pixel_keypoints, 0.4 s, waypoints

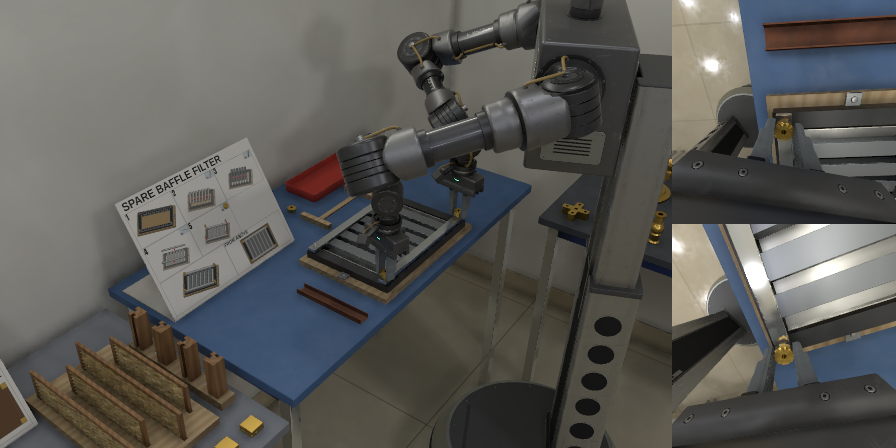R 328 -34 1953, 1 84 54, -73 -37 58, 25. L 117 113 1728, 2 84 54, -59 -43 69, 25. Base. Camera 1949, -1 -84 -54

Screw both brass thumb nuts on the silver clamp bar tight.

R624421500620483502621477498 L549507500549566495547573504
